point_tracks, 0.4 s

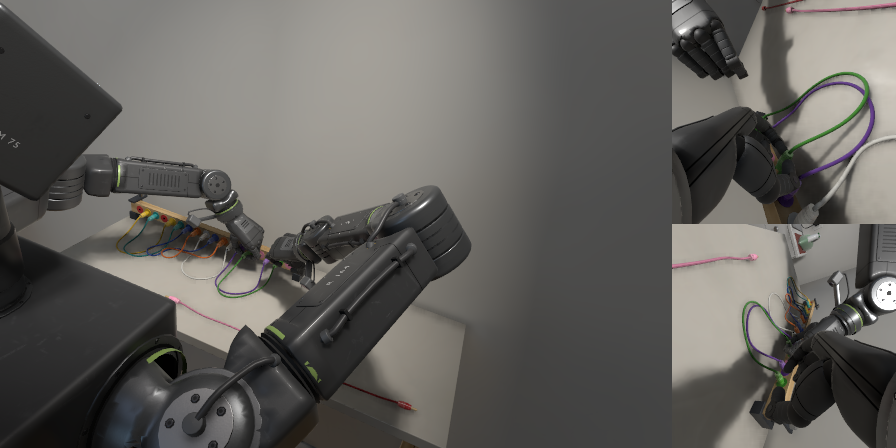R -109 99 943, 0 53 85, -91 -34 21, 11, tips 14 23 90, 14 56 92, 5 36 62, -8 34 55, -18 33 50. L -217 80 1028, -13 67 73, -88 -42 23, 3, tips 14 -27 91, 15 -47 92, 6 -37 55, -8 -36 49, -18 -35 44. Base. Camera 647, 16 -85 -50
0: (280.4, 240.5, 0.842)
1: (292.3, 270.0, 0.940)
2: (280.0, 264.9, 0.947)
3: (0.014, 0.023, 0.090)
4: (0.014, 0.056, 0.092)
5: (0.005, 0.036, 0.062)
6: (-0.008, 0.034, 0.055)
7: (-0.018, 0.033, 0.050)
10: (244.5, 222.7, 0.941)
11: (241.7, 254.1, 1.031)
12: (249.5, 258.1, 1.026)
13: (0.014, -0.027, 0.091)
14: (0.015, -0.047, 0.092)
15: (0.006, -0.037, 0.055)
16: (-0.008, -0.036, 0.049)
17: (-0.018, -0.035, 0.044)
base: (0.000, 0.000, 0.000)

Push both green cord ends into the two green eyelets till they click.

0: (280.3, 240.4, 0.842)
1: (292.3, 269.9, 0.940)
2: (279.9, 264.8, 0.946)
3: (0.015, 0.023, 0.090)
5: (0.006, 0.036, 0.062)
7: (-0.018, 0.033, 0.049)
10: (246.3, 222.3, 0.947)
11: (243.4, 253.7, 1.037)
12: (250.4, 257.1, 1.033)
13: (0.015, -0.037, 0.086)
14: (0.018, -0.036, 0.085)
15: (0.006, -0.037, 0.054)
16: (-0.008, -0.036, 0.048)
